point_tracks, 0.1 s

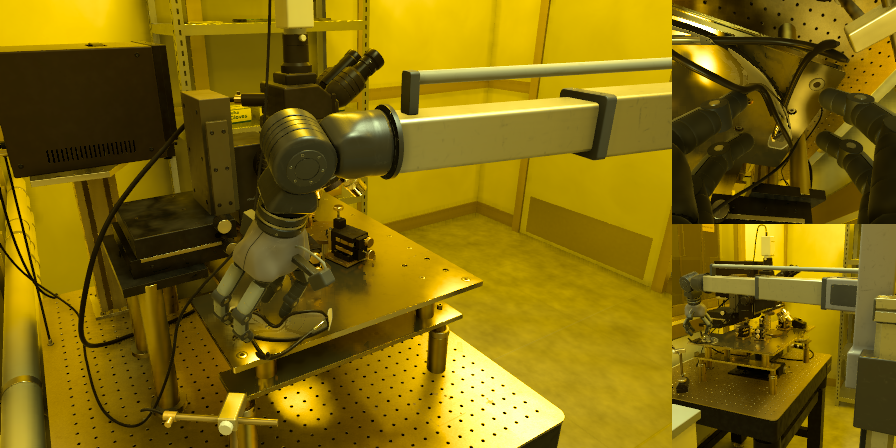R -104 118 678, -26 79 55, -62 30 -72, 51, tips 18 -33 146, 18 33 147, -18 33 147, -18 -33 147. Camera 1406, -1 -92 -38
0: (273.9, 241.8, 0.611)
1: (275.6, 300.7, 0.703)
2: (236.5, 323.6, 0.652)
3: (0.018, -0.033, 0.146)
4: (0.018, 0.033, 0.147)
5: (-0.018, 0.033, 0.147)
6: (-0.018, -0.033, 0.147)

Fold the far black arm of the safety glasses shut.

0: (275.2, 260.8, 0.621)
1: (276.6, 316.5, 0.713)
2: (238.2, 340.2, 0.662)
5: (-0.018, 0.034, 0.147)
